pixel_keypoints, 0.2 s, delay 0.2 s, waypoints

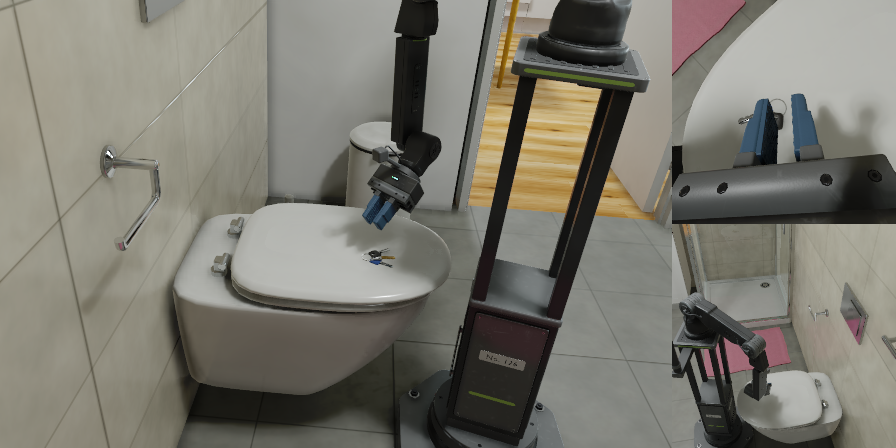R 78 -11 1183, -57 81 -15, -75 -44 50, 17. Camera 668, 5 -86 -51

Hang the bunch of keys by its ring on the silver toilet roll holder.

R589453505556522509544510515
